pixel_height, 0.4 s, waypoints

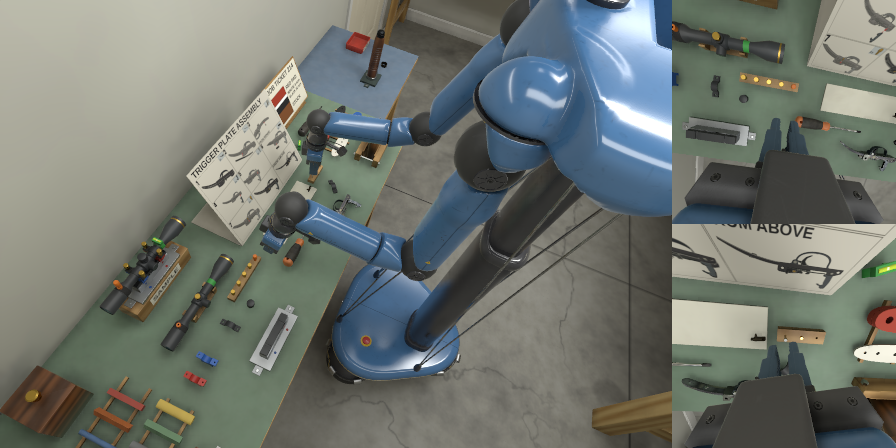R 50 1080 922, 1 100 2, 13 -2 99, 16. L -64 957 536, -23 97 11, 40 -1 92, 12. Base. Camera 1150, 10 84 54, 99 -12 0

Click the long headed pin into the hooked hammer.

R310166071498526501500 L270245193 B500500500
